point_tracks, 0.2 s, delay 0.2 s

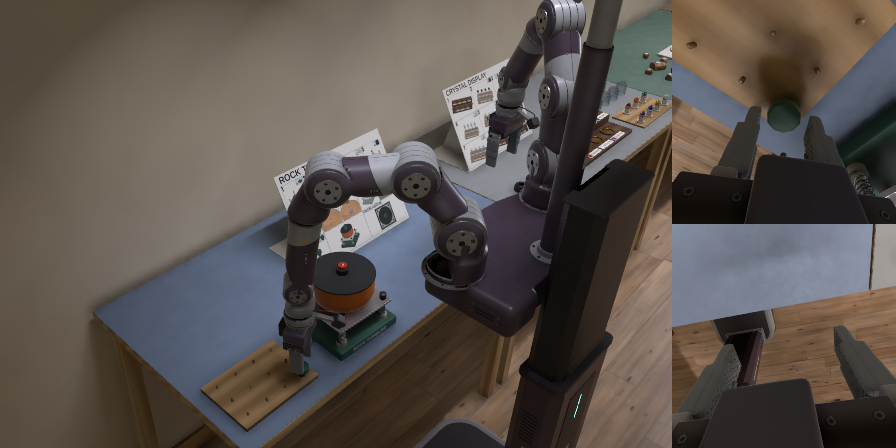R 456 -190 1870, 0 82 57, 70 -40 59, 94. L -81 315 1574, 0 82 58, 29 -55 78, 45. Base. Camera 1219, 0 -82 -57
0: (506.9, 114.2, 1.802)
1: (489.0, 161.4, 1.836)
2: (511.9, 147.1, 1.903)
10: (298.7, 320.9, 1.505)
11: (304.7, 349.2, 1.600)
12: (295.6, 369.0, 1.549)
base: (0.000, 0.000, 0.000)

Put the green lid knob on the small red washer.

0: (506.8, 114.2, 1.802)
1: (488.9, 161.3, 1.836)
2: (511.8, 147.1, 1.903)
10: (298.7, 328.7, 1.519)
11: (304.7, 356.3, 1.614)
12: (295.8, 376.2, 1.563)
